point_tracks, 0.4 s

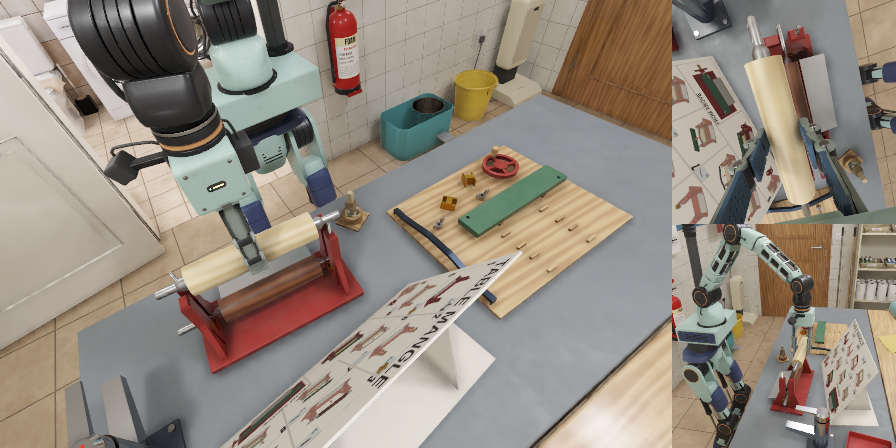R -122 33 464, 11 66 75, -46 -63 62, 43. Base. Camera 1407, -11 -65 -75
0: (216.5, 182.8, 0.375)
1: (255.4, 261.6, 0.445)
2: (242.3, 231.7, 0.484)
base: (0.000, 0.000, 0.000)

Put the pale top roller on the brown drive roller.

0: (217.2, 182.4, 0.413)
1: (251.9, 252.5, 0.487)
2: (241.7, 229.4, 0.519)
